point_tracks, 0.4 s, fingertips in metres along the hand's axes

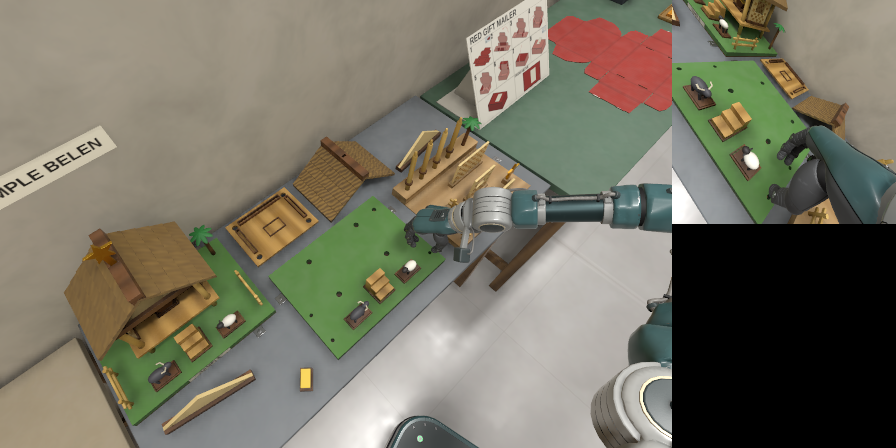R 214 50 881, 9 53 84, -87 -37 32, 35, tips 15 22 124, 24 71 125, 7 71 126, -10 40 66, -21 38 59. Base. Camera 897, -2 -51 -86
0: (430.2, 216.8, 0.780)
1: (434.4, 248.2, 0.872)
2: (413.0, 239.4, 0.890)
3 thumb: (0.015, 0.022, 0.124)
4 index: (0.024, 0.071, 0.125)
5 middle: (0.007, 0.071, 0.126)
6 ring: (-0.010, 0.040, 0.066)
7 little: (-0.021, 0.038, 0.059)
base: (0.000, 0.000, 0.000)

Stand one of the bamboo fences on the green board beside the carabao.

0: (442.0, 207.9, 0.790)
1: (444.6, 236.3, 0.888)
2: (421.7, 233.2, 0.897)
4 index: (0.024, 0.072, 0.125)
5 middle: (0.007, 0.072, 0.126)
7 little: (-0.021, 0.038, 0.060)
